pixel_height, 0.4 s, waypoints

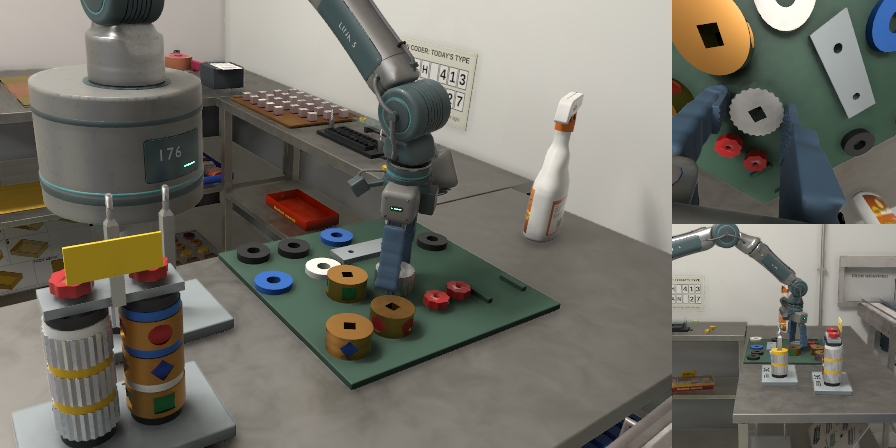R 128 438 857, 3 99 10, 31 -11 94, 64. Camera 477, 3 41 91, 100 -7 0

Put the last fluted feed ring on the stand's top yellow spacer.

R398262036499500500480
